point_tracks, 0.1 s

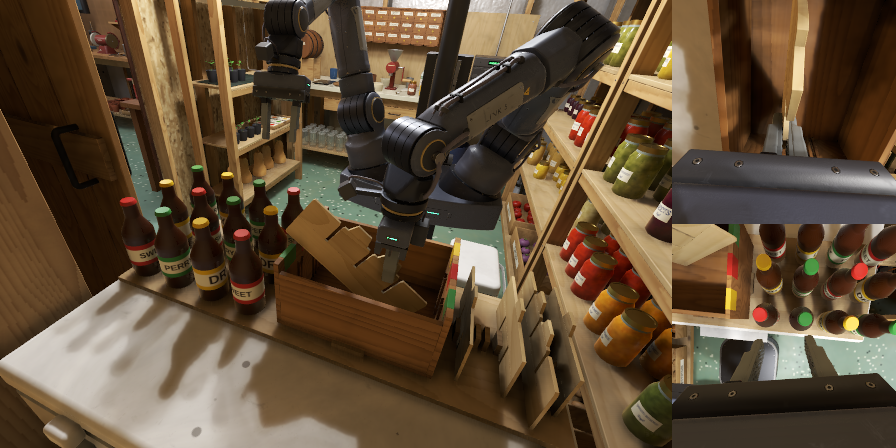R -123 -193 690, -11 96 26, -98 -15 13, 49. L 92 84 549, -6 85 52, 34 -47 81, 4. Base. Camera 500, 5 -84 -53
0: (281.9, 74.5, 0.659)
1: (293.7, 136.0, 0.686)
2: (263.2, 132.5, 0.695)
10: (400.1, 211.6, 0.486)
11: (389.6, 267.8, 0.558)
12: (386.8, 276.1, 0.539)
base: (0.000, 0.000, 0.000)

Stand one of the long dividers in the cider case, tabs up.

0: (281.2, 74.7, 0.657)
1: (293.0, 136.3, 0.684)
2: (262.5, 132.8, 0.693)
10: (396.8, 225.2, 0.500)
11: (388.9, 274.9, 0.581)
12: (383.5, 290.3, 0.546)
